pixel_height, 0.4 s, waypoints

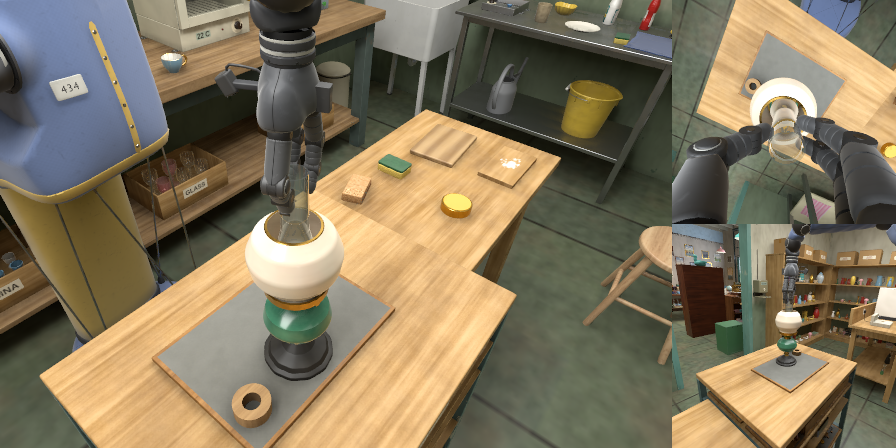R -45 362 493, 0 100 0, 23 0 97, 30, tips 0 -27 176, 15 25 178, -15 27 178. Camera 746, 2 65 76, 100 -4 0

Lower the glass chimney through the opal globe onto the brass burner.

R292192377500501499485t500511496i500493498m500489497
